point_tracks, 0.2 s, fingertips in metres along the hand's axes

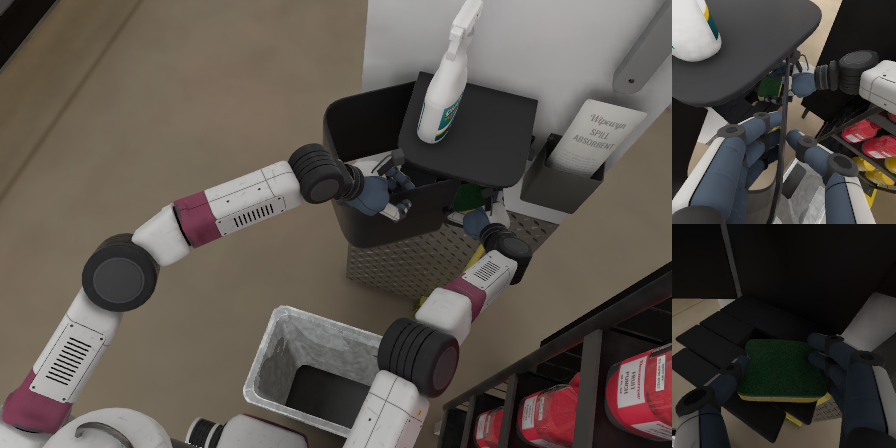R 306 -63 1158, -11 -57 82, 97 -25 -4, 67, tips 0 -48 145, 23 35 147, 0 36 147, -23 42 147. L 125 -49 955, 67 13 73, 29 86 -42, 1, tips 0 12 144, 23 -6 146, 0 -6 146, -23 -6 146. Camera 2177, 1 -44 -90
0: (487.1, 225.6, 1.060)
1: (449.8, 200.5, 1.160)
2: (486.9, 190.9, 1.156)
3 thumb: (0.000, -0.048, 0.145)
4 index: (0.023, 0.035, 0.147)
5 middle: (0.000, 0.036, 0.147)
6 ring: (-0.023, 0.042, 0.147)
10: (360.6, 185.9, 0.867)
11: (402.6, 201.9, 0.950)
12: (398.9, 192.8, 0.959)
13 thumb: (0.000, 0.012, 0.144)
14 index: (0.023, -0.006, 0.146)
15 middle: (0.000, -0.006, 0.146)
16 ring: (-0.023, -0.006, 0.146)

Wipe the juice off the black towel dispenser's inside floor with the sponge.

0: (486.5, 218.9, 1.068)
1: (452.8, 193.9, 1.167)
2: (483.2, 186.0, 1.164)
3 thumb: (0.000, -0.045, 0.145)
5 middle: (0.000, 0.035, 0.146)
6 ring: (-0.023, 0.036, 0.147)
10: (361.0, 186.4, 0.866)
11: (402.9, 202.3, 0.950)
12: (399.3, 193.4, 0.958)
13 thumb: (0.000, 0.003, 0.141)
14 index: (0.023, 0.000, 0.143)
15 middle: (0.000, 0.000, 0.143)
16 ring: (-0.023, 0.000, 0.143)
